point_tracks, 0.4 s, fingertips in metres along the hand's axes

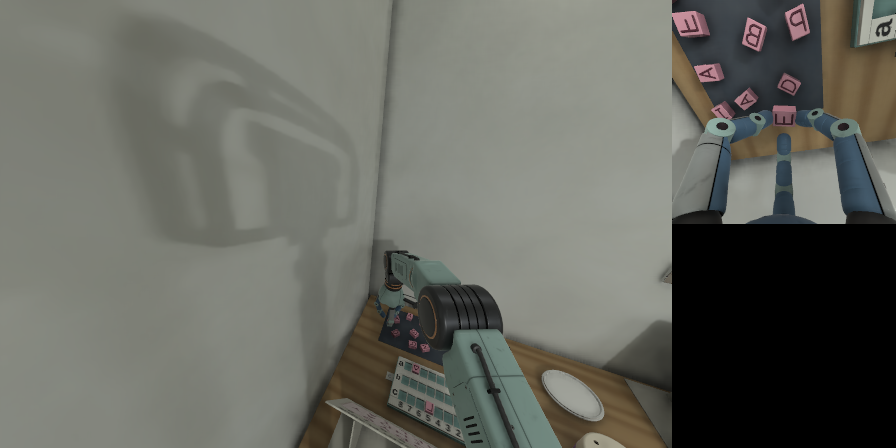R 196 347 836, 0 90 44, -92 17 -36, 26, tips 0 -22 147, 19 11 146, -16 9 145. Base. Camera 742, 0 -90 -44
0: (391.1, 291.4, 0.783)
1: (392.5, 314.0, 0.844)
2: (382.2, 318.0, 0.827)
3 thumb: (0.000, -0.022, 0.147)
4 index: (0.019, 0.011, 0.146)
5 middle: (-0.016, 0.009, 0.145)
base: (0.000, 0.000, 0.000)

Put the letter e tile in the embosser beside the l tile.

0: (401.4, 302.5, 0.734)
1: (401.6, 328.9, 0.783)
2: (392.3, 327.1, 0.789)
3 thumb: (0.000, -0.020, 0.146)
4 index: (0.016, 0.009, 0.146)
